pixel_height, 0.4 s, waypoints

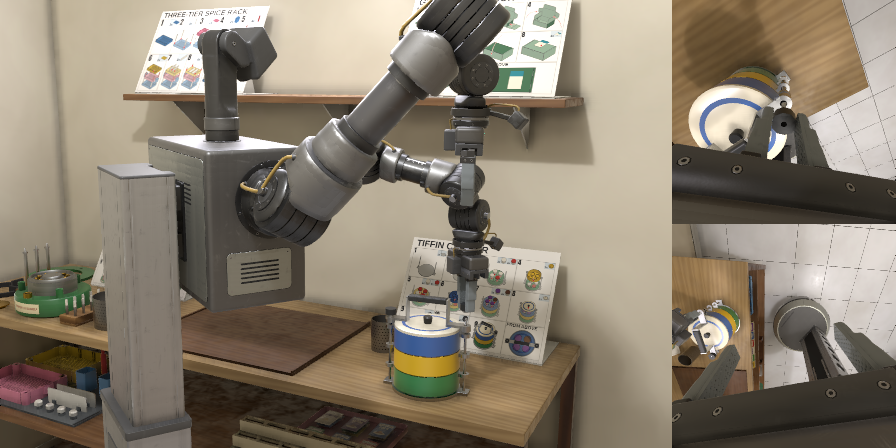R 236 200 1326, 0 100 0, -20 0 -98, 110. L 295 500 1631, 0 100 0, 31 0 -95, 25. Camera 715, 0 19 98, 100 0 0

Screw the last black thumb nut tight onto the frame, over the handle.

R467192515 L465311198500501500475
